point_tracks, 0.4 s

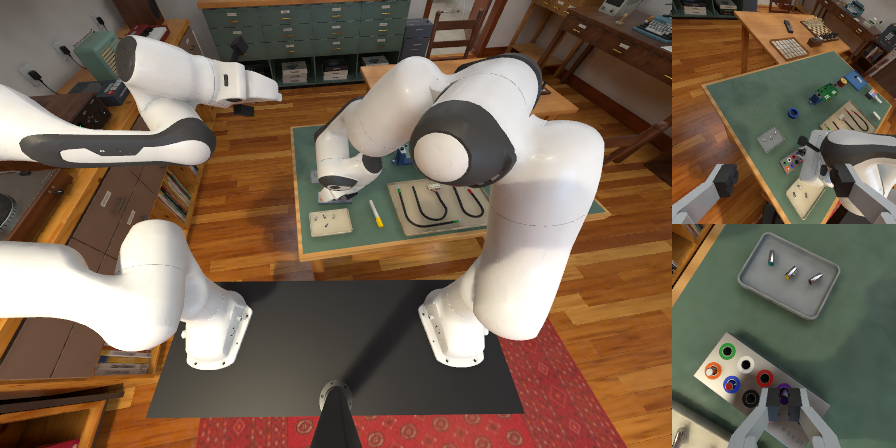R 15 -134 869, -30 13 95, 80 -50 32, 7. L -190 -334 594, 57 -21 79, 82 23 -53, 80. Camera 701, 0 -54 -84
0: (350.2, 178.8, 0.756)
1: (336.2, 190.0, 0.865)
2: (341.7, 186.9, 0.874)
10: (218.9, 84.8, 0.499)
11: (276.1, 95.9, 0.568)
12: (251.6, 98.4, 0.621)

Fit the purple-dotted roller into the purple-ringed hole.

0: (350.1, 180.5, 0.763)
1: (336.9, 191.1, 0.873)
2: (341.0, 188.8, 0.879)
10: (219.0, 84.8, 0.499)
11: (276.2, 95.9, 0.568)
12: (251.6, 98.4, 0.621)
